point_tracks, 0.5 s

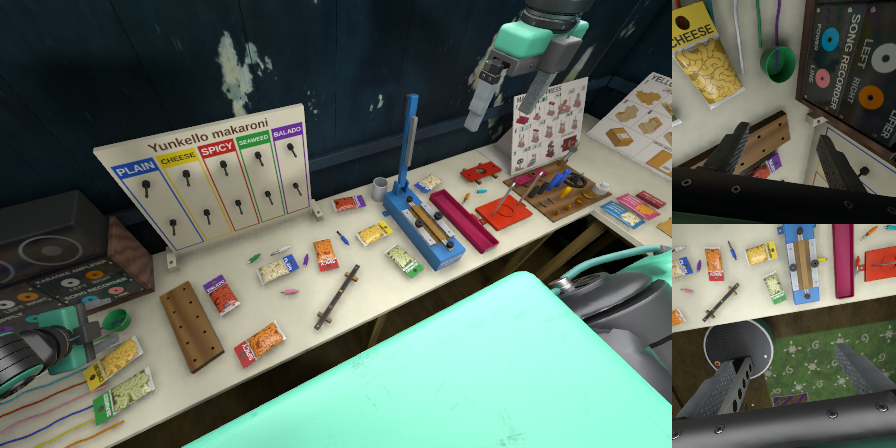R 266 -178 440, -1 63 77, 90 -33 28, 110. L -505 214 604, -8 4 100, -23 -97 2, 74. Base. Camera 746, 1 -63 -77
0: (545.7, 22.6, 0.348)
1: (469.8, 121.5, 0.422)
2: (528.9, 103.6, 0.459)
10: (54.7, 341.8, 0.485)
11: (101.0, 299.3, 0.605)
12: (110.1, 341.3, 0.603)
base: (0.000, 0.000, 0.000)

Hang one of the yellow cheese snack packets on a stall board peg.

0: (545.5, 22.6, 0.348)
1: (469.7, 121.6, 0.422)
2: (528.8, 103.7, 0.459)
10: (45.4, 345.6, 0.497)
11: (94.7, 319.2, 0.624)
12: (106.0, 359.0, 0.599)
